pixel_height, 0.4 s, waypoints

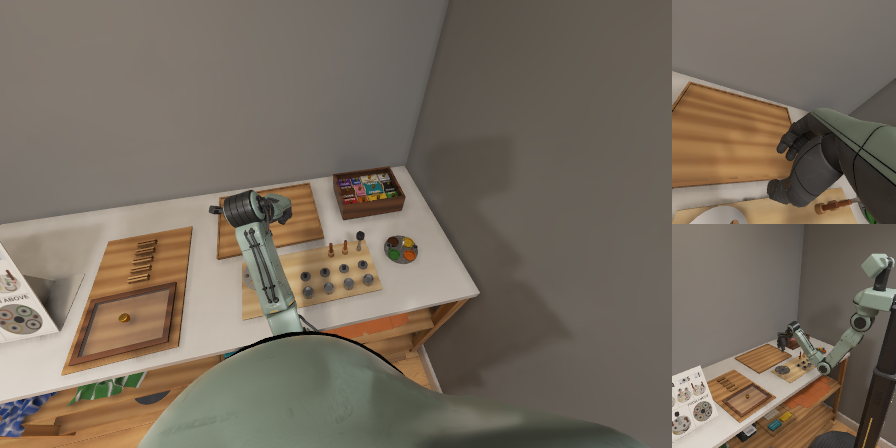R -196 641 503, -8 100 4, 29 -1 96, 43, tips 19 23 149, 31 86 150, 8 85 150, -13 48 80. Base. Head -19 52. Camera 786, 0 78 62, 100 0 0

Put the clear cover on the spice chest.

R226246141498478498498t500502500i500499500m500501500r500501500 B500500500
